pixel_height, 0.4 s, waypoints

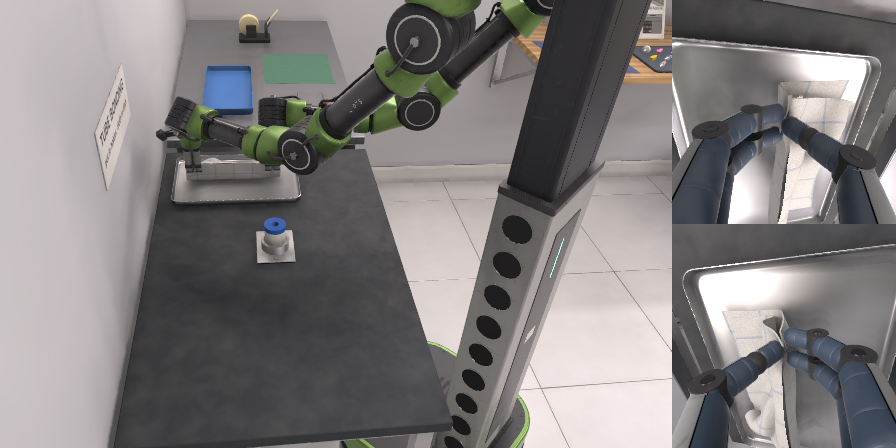R -130 887 1424, -3 98 20, 13 20 -97, 0, tips 0 -8 143, 12 9 145, -12 9 145. L -335 887 1398, -2 98 20, -13 -20 97, 0, tips 0 6 143, 12 -8 145, -12 -7 145. Base. Camera 949, 3 61 79, 100 -5 0

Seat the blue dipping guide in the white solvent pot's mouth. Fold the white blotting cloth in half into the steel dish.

R272180030509500501499t500506497i500495498m500495498 L194182030509500502500t500495498i500505498m500505498
